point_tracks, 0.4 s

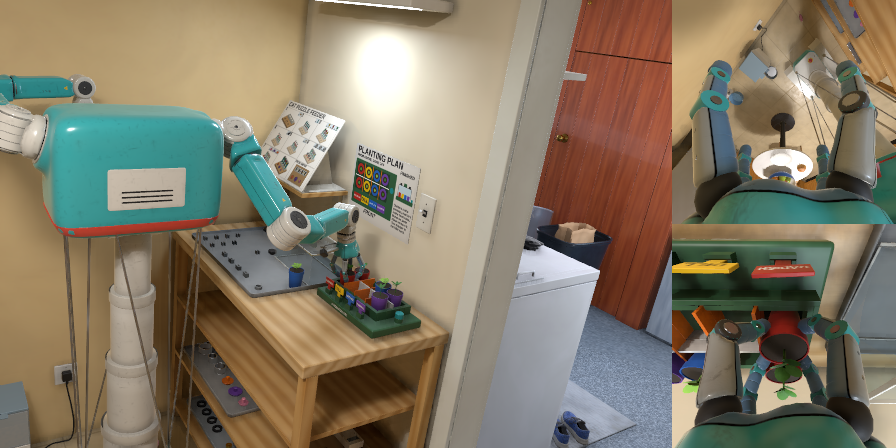R 38 165 1974, 4 91 42, 20 -42 89, 45, tips 0 -28 123, 29 0 122, 0 30 123, -30 0 123. L -801 -219 1911, -12 94 32, 84 -8 54, 126, tips 0 73 123, 73 0 123, 0 -73 123, -73 0 123. Base. Camera 872, 12 -94 -32
0: (345.6, 240.5, 1.924)
1: (344.9, 278.4, 1.945)
2: (348.6, 268.6, 2.003)
3: (0.000, -0.028, 0.123)
4: (0.029, 0.000, 0.122)
5: (0.000, 0.030, 0.123)
6: (-0.030, 0.000, 0.123)
10: (80.8, 115.8, 1.873)
11: (105.6, 153.3, 1.951)
12: (56.3, 154.1, 1.872)
13: (0.000, 0.073, 0.123)
14: (0.073, 0.000, 0.123)
15: (0.000, -0.073, 0.123)
16: (-0.073, 0.000, 0.123)
base: (0.000, 0.000, 0.000)

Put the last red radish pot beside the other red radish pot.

0: (345.5, 241.4, 1.925)
1: (344.6, 279.7, 1.944)
2: (348.6, 269.0, 2.007)
3: (0.000, -0.032, 0.123)
4: (0.032, 0.000, 0.122)
5: (0.000, 0.034, 0.123)
6: (-0.033, 0.000, 0.123)
10: (81.1, 115.8, 1.873)
11: (105.9, 153.3, 1.951)
12: (56.6, 154.1, 1.873)
